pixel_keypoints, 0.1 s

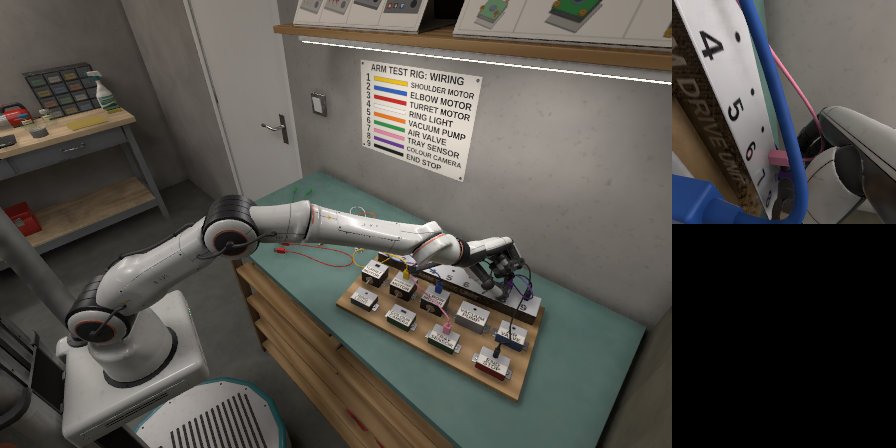R 442 167 843, 67 74 4, 58 -56 59, 0, tips 21 53 154, 26 80 158, 9 65 89, -15 61 79, -32 59 72. Base. Camera 731, -7 -80 -60

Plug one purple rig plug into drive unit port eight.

R641546499671602499673594499t506521488i505477486m500500500r500500500l501500500 B500500500
